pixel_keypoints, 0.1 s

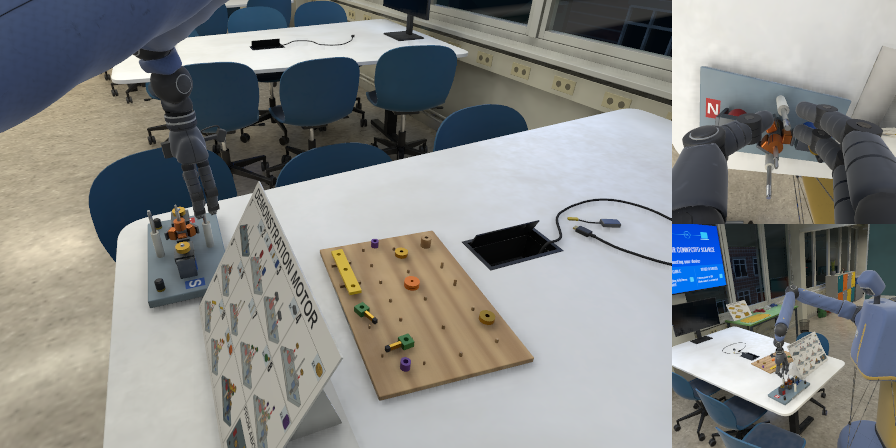R -297 -44 993, 7 86 50, 49 41 -77, 25, tips 0 -24 176, 15 23 178, -15 23 178. Base. Camera 650, -1 -83 -56

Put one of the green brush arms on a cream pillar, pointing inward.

R367367476377441476378451477t500500500i500500500m500501500 B500500500
